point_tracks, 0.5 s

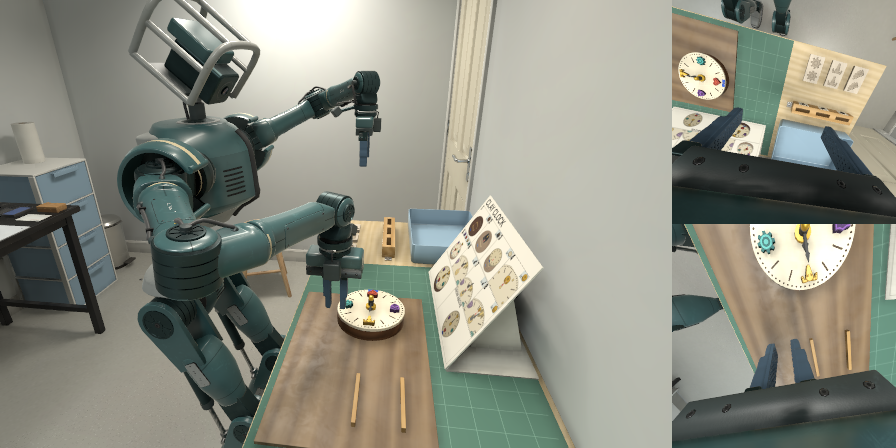R 0 163 812, 1 92 40, 99 6 -16, 20. L 85 -197 1141, 0 92 38, 13 -38 91, 110. Base. Camera 1420, -1 -92 -39
0: (334.2, 249.8, 0.765)
1: (325.6, 299.6, 0.815)
2: (344.2, 301.2, 0.809)
10: (364.6, 114.8, 1.094)
11: (365.0, 151.9, 1.200)
12: (362.1, 161.7, 1.081)
base: (0.000, 0.000, 0.000)

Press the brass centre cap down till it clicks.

0: (333.0, 254.7, 0.763)
1: (319.2, 303.8, 0.815)
2: (347.6, 306.6, 0.806)
10: (364.8, 114.8, 1.095)
11: (365.2, 151.9, 1.200)
12: (362.3, 161.7, 1.081)
